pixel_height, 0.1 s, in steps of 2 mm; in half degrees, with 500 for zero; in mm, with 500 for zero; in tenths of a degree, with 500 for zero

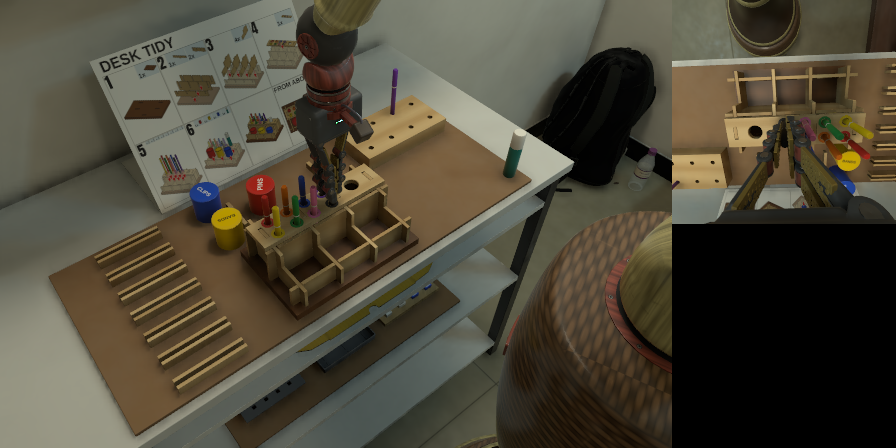R -14 680 712, 1 100 0, -79 1 -61, 7. Base. Camera 1604, -1 74 68, 100 1 0

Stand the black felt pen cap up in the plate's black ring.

R331189456500500500493 B500500500
